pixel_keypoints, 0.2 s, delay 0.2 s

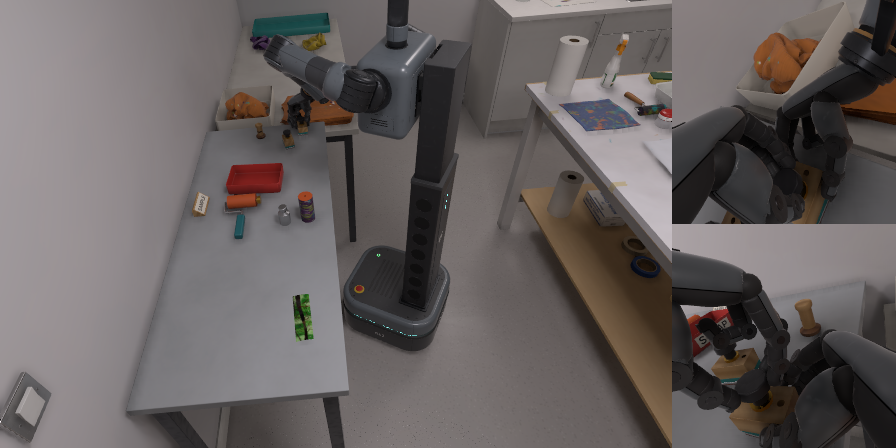R -157 -442 1861, 19 96 -19, -98 17 -9, 34, tips 17 16 124, 25 67 125, 6 67 124, -14 43 56. L -151 -462 1822, 6 72 69, 89 28 -37, 25, tips 17 -24 123, 25 -65 125, 6 -67 124, -13 -40 64. Base. Camera 1873, -6 -72 -69

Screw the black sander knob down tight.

R459314501468349501460352501t502531492i499484495m500487495r500500500 L461301500465342499464337501t501488497i499506498m500506498r500500495 B500500500
